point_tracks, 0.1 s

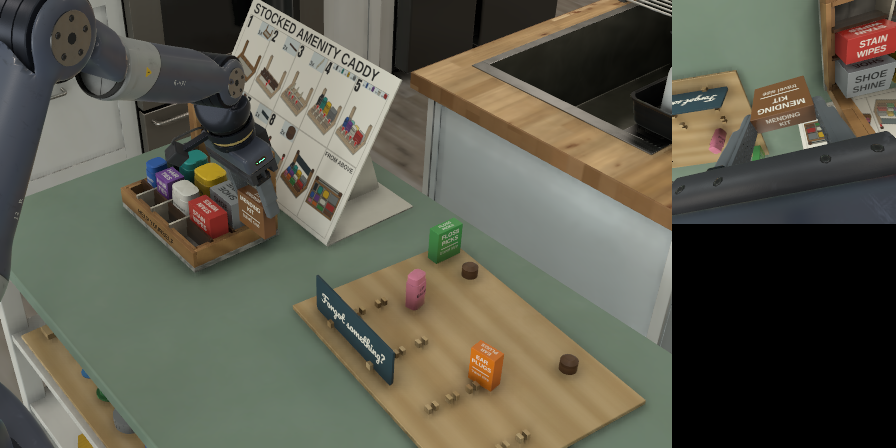R -119 -39 1421, 20 68 70, -65 -44 62, 65. Base. Camera 963, 0 -81 -59
0: (233.1, 136.8, 1.337)
1: (272.5, 209.0, 1.395)
2: (238.5, 184.9, 1.448)
base: (0.000, 0.000, 0.000)

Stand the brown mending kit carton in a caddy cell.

0: (200.1, 126.1, 1.361)
1: (239.7, 197.4, 1.420)
2: (208.9, 174.5, 1.471)
